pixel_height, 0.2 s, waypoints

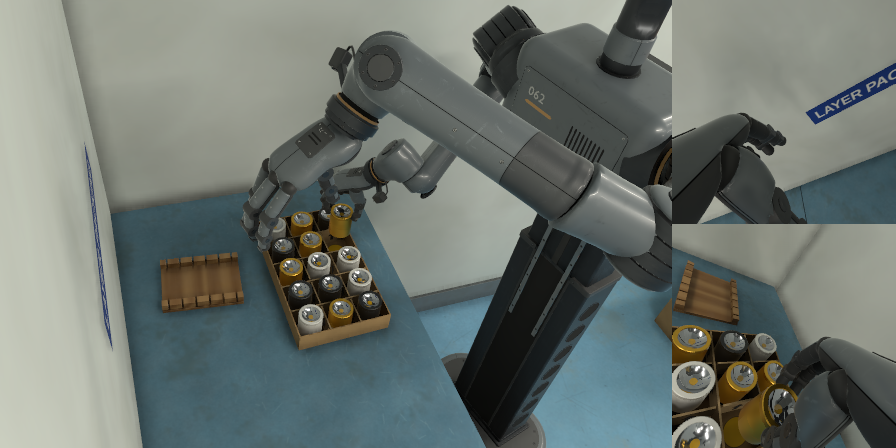R 109 1039 1055, -1 100 1, -91 -1 41, 45, tips 16 15 124, 26 77 125, 6 77 125, -13 42 57. L -2 571 578, 0 100 0, 84 0 54, 96, tips 17 13 122, 29 -106 123, 6 -107 125, -18 -107 121. Base. Camera 1186, 7 71 70, 100 -9 0

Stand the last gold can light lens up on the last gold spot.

R341210147500500500485t502520497i499490499m500490498r500500500 L292208614 B500500500
